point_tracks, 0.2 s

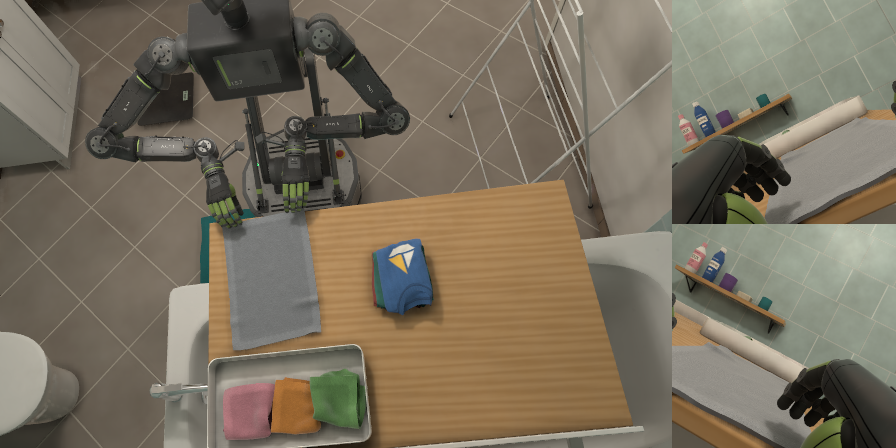R -287 -22 1542, 42 82 39, 5 41 -91, 56, tips 15 12 124, 21 82 125, 4 82 125, -13 82 122, -28 85 109. L -137 -60 1534, -4 91 41, -6 -41 91, 56, tips 15 -11 124, 21 -82 125, 4 -82 125, -13 -83 121, -28 -84 109. Base. Camera 2248, -11 -37 -92
0: (217.1, 180.8, 1.495)
1: (239.2, 210.5, 1.577)
2: (236.2, 220.6, 1.508)
3: (0.015, 0.012, 0.124)
4: (0.021, 0.082, 0.125)
5: (0.004, 0.082, 0.125)
6: (-0.013, 0.082, 0.122)
7: (-0.028, 0.085, 0.109)
10: (288.6, 163.5, 1.485)
11: (288.7, 197.9, 1.569)
12: (288.1, 207.7, 1.500)
13: (0.015, -0.011, 0.124)
14: (0.021, -0.082, 0.125)
15: (0.004, -0.082, 0.125)
16: (-0.013, -0.083, 0.121)
17: (-0.028, -0.084, 0.109)
base: (0.000, 0.000, 0.000)

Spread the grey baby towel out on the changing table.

0: (217.3, 181.4, 1.497)
1: (239.4, 211.1, 1.579)
2: (236.3, 221.2, 1.510)
3: (0.015, 0.011, 0.124)
4: (0.021, 0.083, 0.125)
6: (-0.013, 0.083, 0.122)
7: (-0.028, 0.084, 0.109)
10: (288.7, 164.2, 1.487)
11: (288.8, 198.5, 1.571)
12: (288.2, 208.3, 1.501)
14: (0.021, -0.083, 0.125)
15: (0.004, -0.083, 0.125)
